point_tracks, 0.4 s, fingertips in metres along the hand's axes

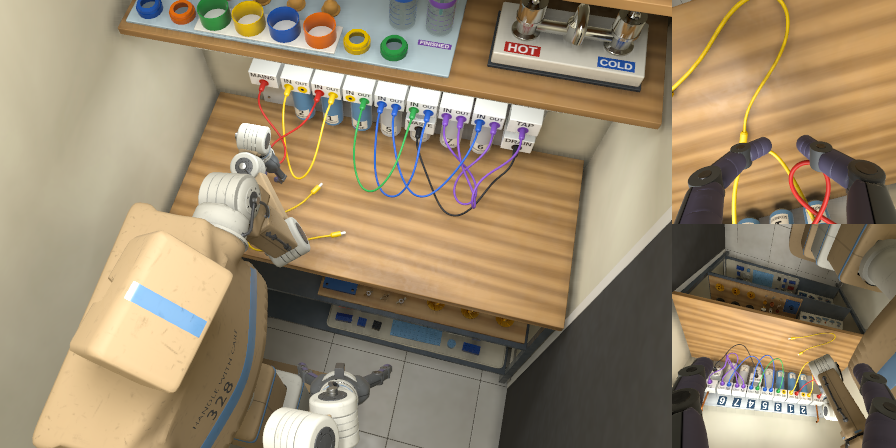R 14 251 1084, 7 -6 100, -100 -1 7, 126, tips 0 -74 146, 0 74 147. L -178 -131 1694, 6 30 95, -88 -44 20, 22, tips 0 20 146, 0 -19 146. Base. Camera 1622, -6 -43 -90
0: (338.7, 390.8, 0.965)
1: (385.3, 369.0, 1.079)
2: (301.1, 367.1, 1.089)
3 thumb: (0.000, -0.074, 0.146)
4 index: (0.000, 0.074, 0.147)
10: (261.4, 157.0, 1.580)
11: (262.5, 171.3, 1.699)
12: (275.9, 178.0, 1.690)
13 thumb: (0.000, 0.020, 0.146)
14 index: (0.000, -0.019, 0.146)
base: (0.000, 0.000, 0.000)

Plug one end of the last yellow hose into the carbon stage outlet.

0: (338.0, 390.4, 0.965)
1: (384.7, 368.6, 1.079)
2: (300.6, 366.8, 1.089)
10: (277.7, 169.4, 1.598)
11: (278.7, 182.2, 1.717)
12: (291.7, 189.2, 1.708)
13 thumb: (0.000, 0.019, 0.145)
